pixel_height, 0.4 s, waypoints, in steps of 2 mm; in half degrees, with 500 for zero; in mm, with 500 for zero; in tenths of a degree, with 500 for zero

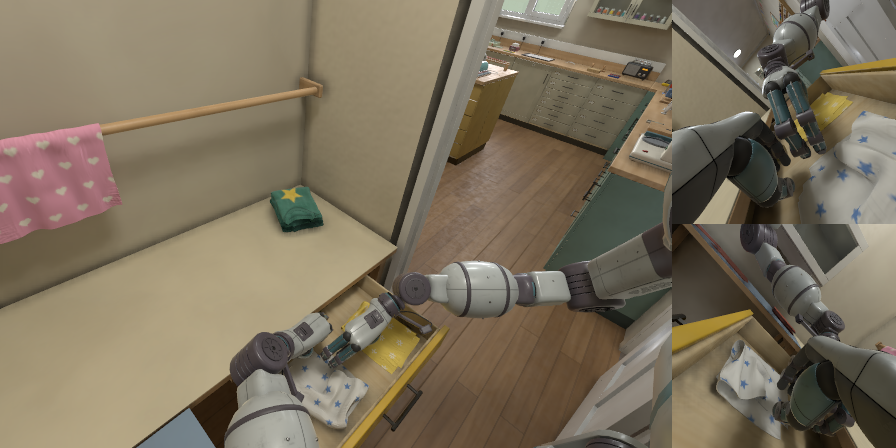R 94 768 451, -49 87 -8, -63 -42 -65, 21, tips 22 37 153, 30 78 155, 6 79 154. L 32 769 490, 7 91 41, -64 36 -68, 20, tips 21 -38 153, 30 -78 154, 5 -79 154. Base. Camera 1526, 7 61 79, 99 -12 0

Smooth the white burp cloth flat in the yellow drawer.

R334358376500500502501t500500500i500501500m500500500 L310342375501500500499t500500500i500500500m500500500
